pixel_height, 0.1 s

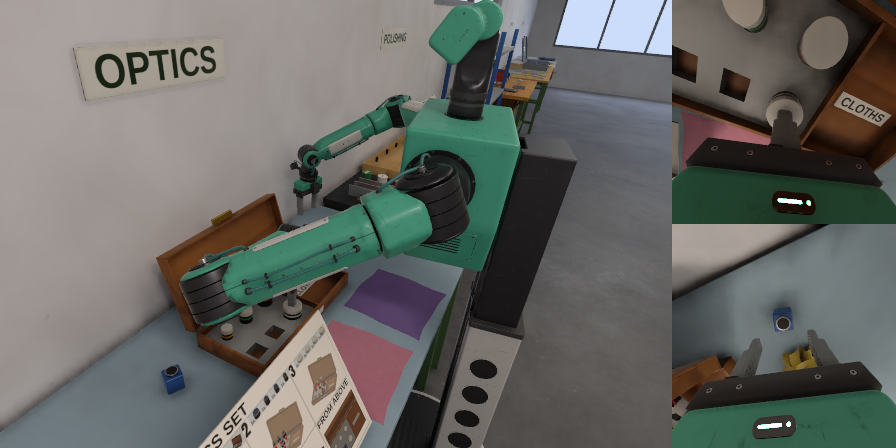R -68 700 1383, -1 100 0, 62 1 78, 68. L -79 755 902, 0 100 0, 24 0 97, 0. Base. Camera 829, 3 48 88, 100 -6 0

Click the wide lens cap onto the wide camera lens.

R306207129 L291300076500500500501 B500500500
